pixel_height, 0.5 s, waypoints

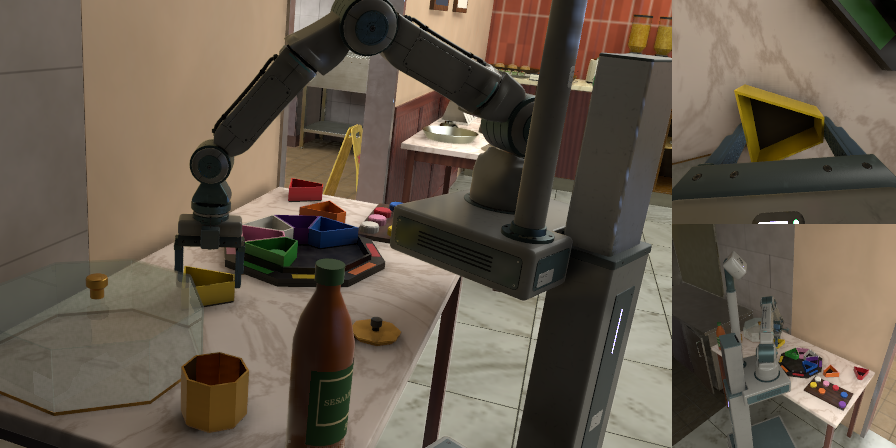R -193 504 1155, 0 100 -1, 99 0 16, 94. Base. Camera 541, 3 31 95, 100 -8 0

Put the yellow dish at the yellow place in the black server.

R213252090501494499498 B500500500
